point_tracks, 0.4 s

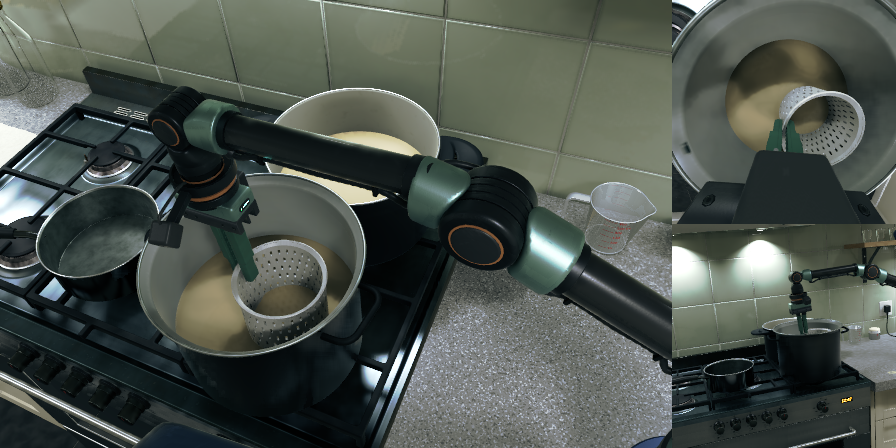R -114 56 723, 15 68 72, 87 25 -42, 5. Camera 751, -8 -66 -75
0: (215.1, 200.2, 0.637)
1: (236.0, 265.4, 0.729)
2: (251.9, 270.8, 0.718)

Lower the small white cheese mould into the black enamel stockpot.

0: (218.9, 216.9, 0.659)
1: (240.0, 278.5, 0.749)
2: (255.8, 284.1, 0.738)
